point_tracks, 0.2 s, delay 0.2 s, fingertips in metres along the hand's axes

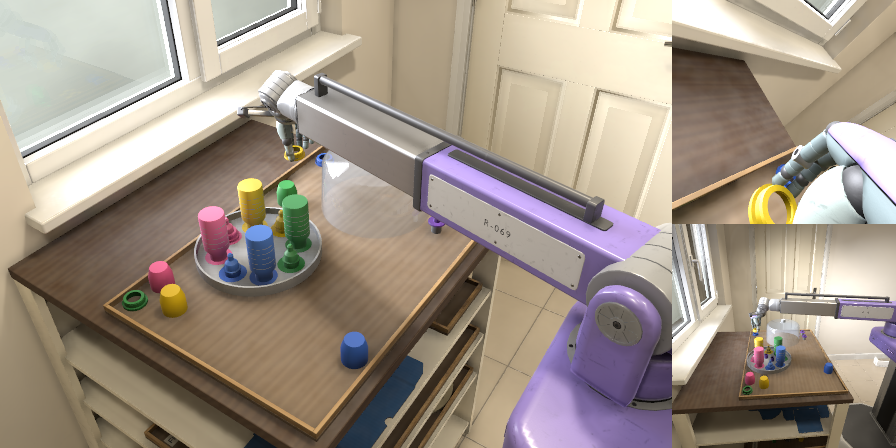R -98 -173 1447, 7 77 63, 10 -63 77, 35, tips 14 19 122, 22 69 123, 4 69 123, -12 62 119, -28 63 108. Base. Camera 856, -3 -79 -61
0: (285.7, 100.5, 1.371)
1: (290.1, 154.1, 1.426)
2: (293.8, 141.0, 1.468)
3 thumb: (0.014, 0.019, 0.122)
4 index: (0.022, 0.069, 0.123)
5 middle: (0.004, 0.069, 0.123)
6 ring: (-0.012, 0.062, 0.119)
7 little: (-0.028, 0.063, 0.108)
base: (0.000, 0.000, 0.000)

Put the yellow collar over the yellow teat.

0: (276.2, 102.8, 1.281)
1: (282.0, 158.0, 1.341)
2: (285.0, 147.7, 1.372)
3 thumb: (0.014, 0.023, 0.122)
4 index: (0.021, 0.065, 0.122)
5 middle: (0.004, 0.066, 0.123)
6 ring: (-0.013, 0.062, 0.119)
7 little: (-0.027, 0.064, 0.108)
